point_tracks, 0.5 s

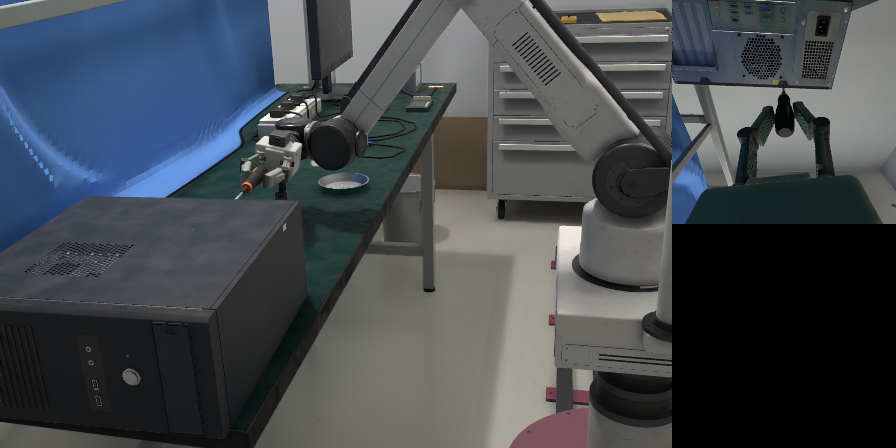R -136 -80 1362, -21 37 -91, 97 22 -13, 27. Camera 563, -6 -93 -37
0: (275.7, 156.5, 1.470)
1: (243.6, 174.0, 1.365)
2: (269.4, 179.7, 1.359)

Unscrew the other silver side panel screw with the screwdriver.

0: (275.4, 156.2, 1.470)
1: (252.9, 170.7, 1.359)
2: (256.6, 181.4, 1.365)
